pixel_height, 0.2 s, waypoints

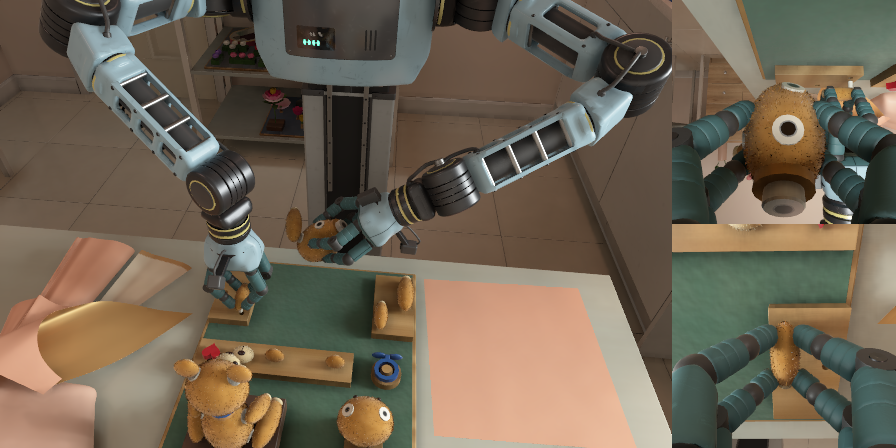R -149 619 536, 0 100 0, -99 0 12, 7, tips 19 -11 130, 19 13 130, -19 12 131, -19 -11 131. L -17 563 605, -83 55 9, -11 -1 -99, 34, tips 19 24 129, 19 -26 130, -19 -24 130, -19 26 130. Base. Camera 676, 0 66 75, 100 0 0

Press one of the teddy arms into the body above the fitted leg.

R246253119496482487493t500514493i500475487m500473486r500527485 L324238112500500499486t499479491i502536482m502534484r502464483 B501500500
